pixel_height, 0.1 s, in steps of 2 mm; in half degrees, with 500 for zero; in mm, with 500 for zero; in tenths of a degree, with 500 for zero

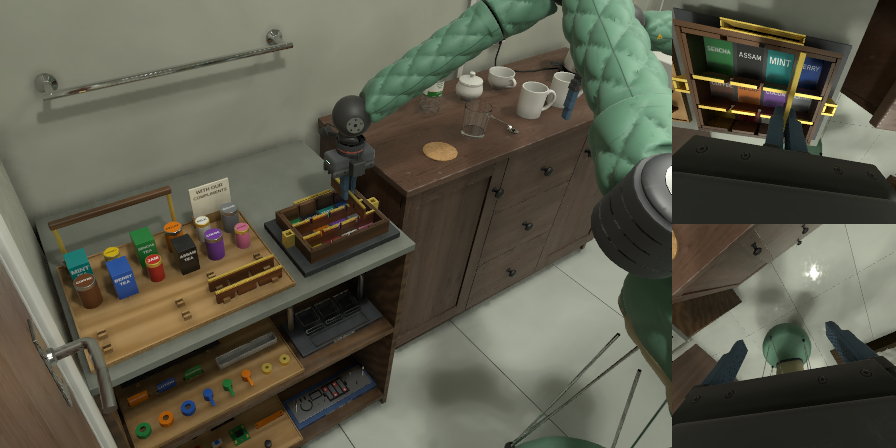R 628 592 1140, 0 100 0, 96 0 26, 110. L 50 760 1012, -1 100 0, 87 1 50, 4. Base. Camera 1609, 2 65 76, 100 -3 0

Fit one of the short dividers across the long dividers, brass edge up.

R587110509500500500500 L349195418501494500496 B500500500
